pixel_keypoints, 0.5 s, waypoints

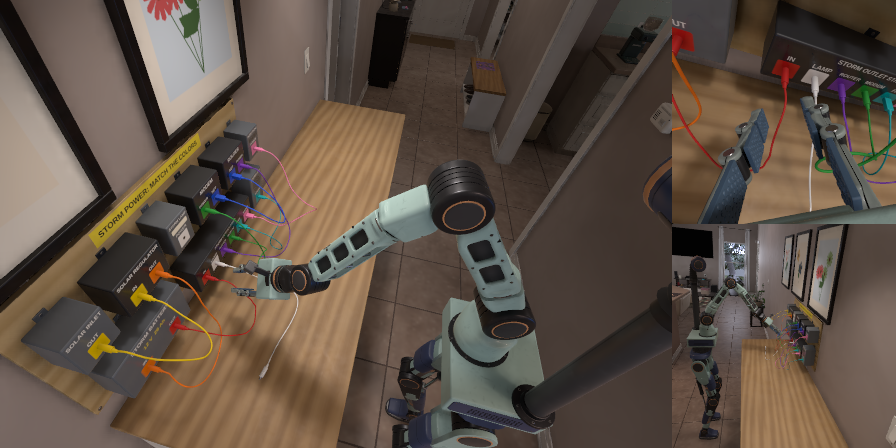R -261 153 901, -73 13 67, 3 -97 22, 40. Base. Camera 992, 7 -70 -71

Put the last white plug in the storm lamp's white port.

R436587484420628481408599476 B500500500
